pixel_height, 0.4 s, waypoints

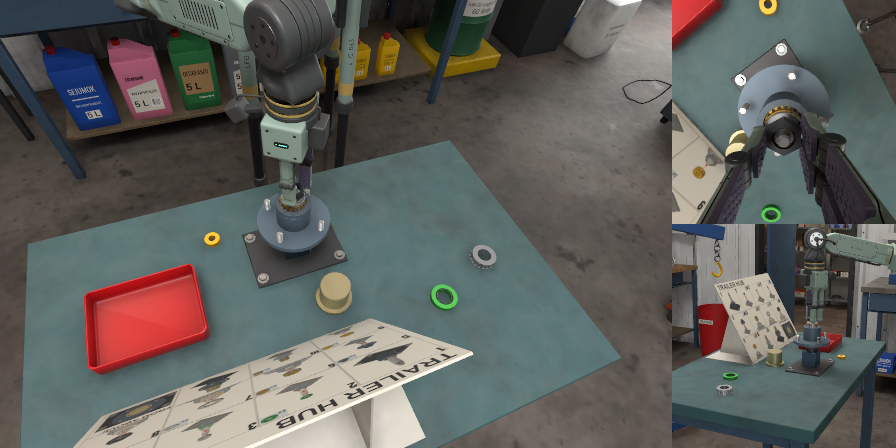R -33 463 402, 0 100 0, 23 0 97, 29. Base. Camera 642, 6 81 58, 100 -7 0

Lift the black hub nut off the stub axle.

R292185179500429500489 B500500500
